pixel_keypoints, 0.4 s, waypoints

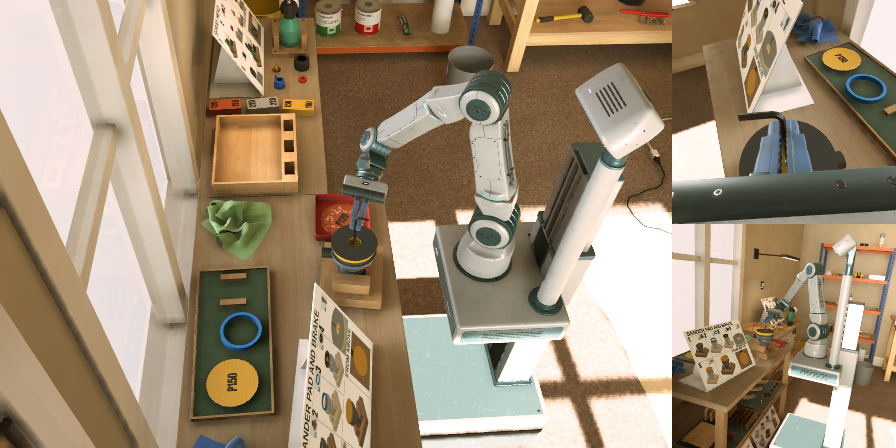R 50 3 1689, -25 96 -15, -96 -23 15, 5. Base. Camera 1530, 2 -64 -77

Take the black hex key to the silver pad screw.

R529436501522503502515501501
